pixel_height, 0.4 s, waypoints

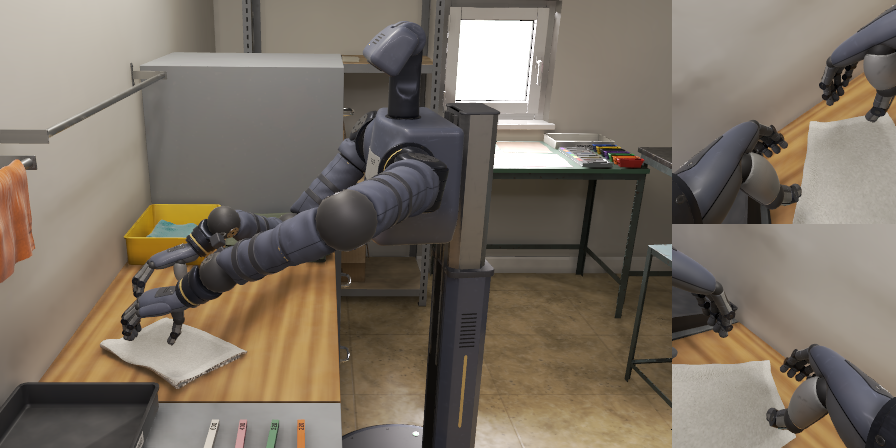R -381 637 1302, -22 95 -21, -94 -27 -22, 56, tips 15 12 124, 21 82 125, 4 82 126, -12 83 122, -28 85 110. L -353 638 1157, -25 96 16, 96 26 -9, 56, tips 15 -12 124, 21 -82 125, 4 -82 125, -12 -83 121, -28 -85 110. Base. Camera 731, 0 33 94, 100 -1 0

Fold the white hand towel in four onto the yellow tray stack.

R167301091499522494503t500498500i500501500m500501500r500501500l500501500 L149332090498527494503t500501500i500499500m500499500r500499500l500500500 B500500500
